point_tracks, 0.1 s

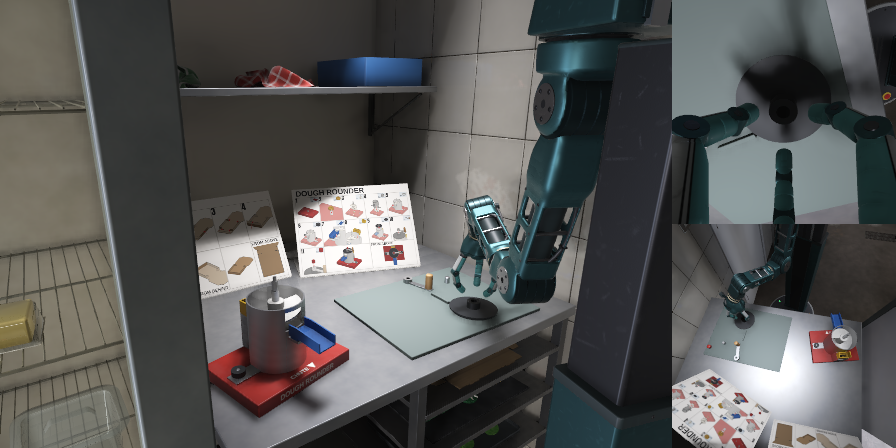R 376 169 1225, 0 96 29, -40 27 -88, 55, tips 0 -36 153, 31 18 153, -31 18 153. Base. Camera 601, -1 -96 -29
0: (478.2, 243.8, 1.190)
1: (475.9, 280.4, 1.258)
2: (472.3, 291.2, 1.193)
3: (0.000, -0.036, 0.153)
4: (0.031, 0.018, 0.153)
5: (-0.031, 0.018, 0.153)
base: (0.000, 0.000, 0.000)

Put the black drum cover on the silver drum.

0: (478.0, 245.8, 1.192)
1: (475.6, 282.4, 1.259)
2: (472.2, 292.9, 1.195)
3: (0.000, -0.033, 0.153)
4: (0.028, 0.016, 0.153)
5: (-0.028, 0.017, 0.153)
